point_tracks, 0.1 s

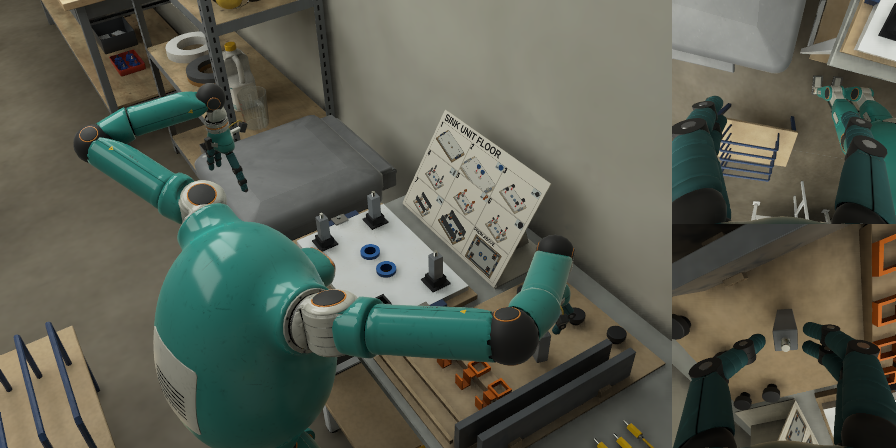R 453 235 1544, 9 76 64, -98 20 -9, 41, tips 0 -29 145, 12 29 146, -12 28 146. L -286 -131 1896, 9 77 64, 63 45 -63, 126, tips 0 75 145, 12 -74 147, -12 -74 147. Base. Camera 2158, -9 -76 -64
0: (548.2, 292.2, 1.467)
1: (556.0, 327.7, 1.547)
2: (529.5, 333.6, 1.541)
3: (0.000, -0.029, 0.145)
4: (0.012, 0.029, 0.146)
5: (-0.012, 0.028, 0.146)
10: (219.1, 136.0, 1.819)
11: (242.8, 185.3, 1.849)
12: (213.8, 163.0, 1.942)
13: (0.000, 0.075, 0.145)
14: (0.012, -0.074, 0.147)
15: (-0.012, -0.074, 0.147)
base: (0.000, 0.000, 0.000)

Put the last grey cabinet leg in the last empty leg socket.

0: (547.1, 300.0, 1.480)
1: (555.1, 334.8, 1.560)
2: (528.5, 340.6, 1.555)
3: (0.000, -0.030, 0.145)
4: (0.012, 0.028, 0.146)
10: (219.1, 136.0, 1.819)
11: (242.8, 185.3, 1.849)
12: (213.8, 162.9, 1.942)
